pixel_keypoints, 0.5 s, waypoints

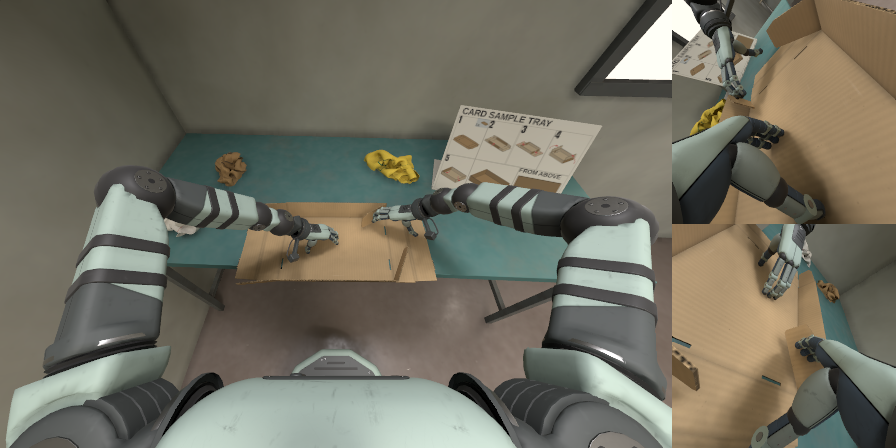R 192 17 756, 0 57 82, -91 -35 24, 81, tips 13 -31 88, 18 110 90, 3 110 91, -11 110 88. L -46 74 748, 3 56 83, -93 32 -18, 81, tips 13 9 102, 18 -89 104, 3 -90 105, -11 -90 102. Base. Head 0 55. Camera 1468, 0 -57 -82

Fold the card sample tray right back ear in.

R599458413598505428567484427t500500500i499500500m501500500r500501500 L481507516471542513496529512t495496500i500500501m501511502 B500500500
